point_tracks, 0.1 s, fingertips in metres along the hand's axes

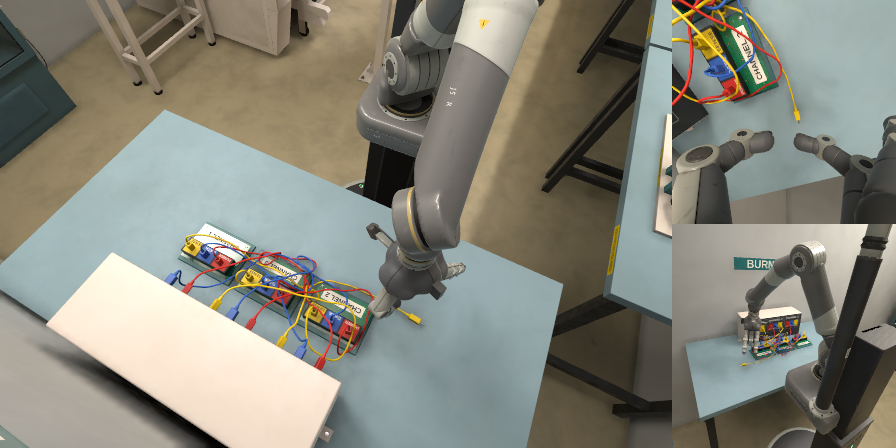R 132 142 709, 4 54 84, 78 -54 31, 23, tips 0 -24 158, 30 124 157, 0 22 160, -30 125 157. Base. Camera 839, 1 -49 -87
0: (410.3, 268.8, 0.608)
1: (394.2, 302.0, 0.702)
2: (410.1, 288.8, 0.715)
3 thumb: (0.000, -0.024, 0.158)
4 index: (0.030, 0.124, 0.157)
5 middle: (0.000, 0.022, 0.160)
6 ring: (-0.030, 0.125, 0.157)
base: (0.000, 0.000, 0.000)

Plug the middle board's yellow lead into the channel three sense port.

0: (424.3, 275.7, 0.630)
1: (410.2, 308.8, 0.722)
2: (421.8, 292.7, 0.738)
3 thumb: (0.000, -0.025, 0.158)
4 index: (0.030, 0.125, 0.157)
6 ring: (-0.030, 0.124, 0.157)
